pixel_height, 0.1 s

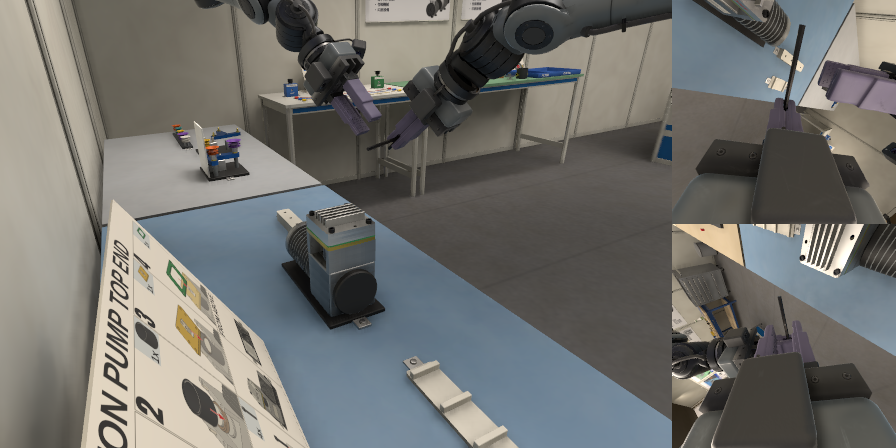R 44 136 701, 53 70 -47, -53 71 47, 25. L 103 172 721, -53 71 47, -53 -71 47, 4. Base. Camera 434, -1 42 91, 100 3 0

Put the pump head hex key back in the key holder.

R367123294 L398138262500500500496 B500500500
